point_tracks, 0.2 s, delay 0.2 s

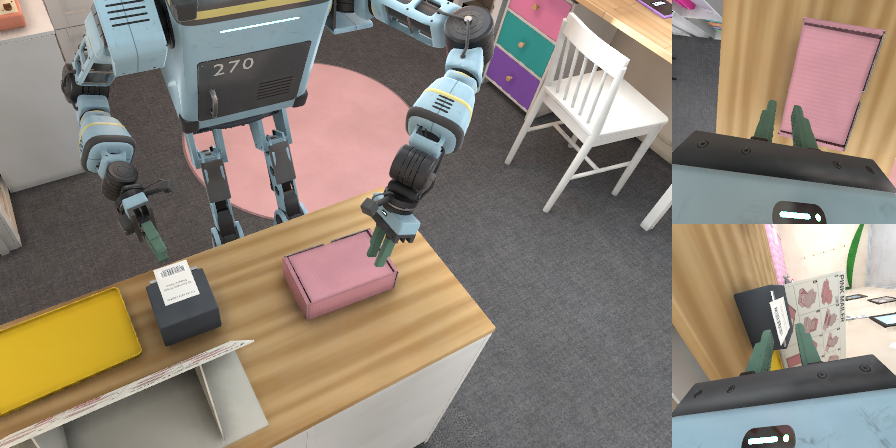R -371 58 1150, 56 74 -37, 14 -53 -84, 32. L 84 66 1116, -29 82 49, -43 -57 70, 22. Base. Camera 1034, 7 -64 -77
0: (135.4, 209.0, 1.194)
1: (161.2, 256.1, 1.171)
2: (158.1, 244.3, 1.128)
10: (395.9, 206.3, 1.058)
11: (370.8, 249.0, 1.131)
12: (380.9, 261.5, 1.102)
base: (0.000, 0.000, 0.000)

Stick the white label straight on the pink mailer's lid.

0: (153.5, 220.7, 1.198)
1: (170.2, 266.7, 1.150)
2: (168.9, 261.9, 1.134)
10: (396.0, 206.3, 1.058)
11: (370.9, 249.0, 1.132)
12: (380.9, 261.5, 1.102)
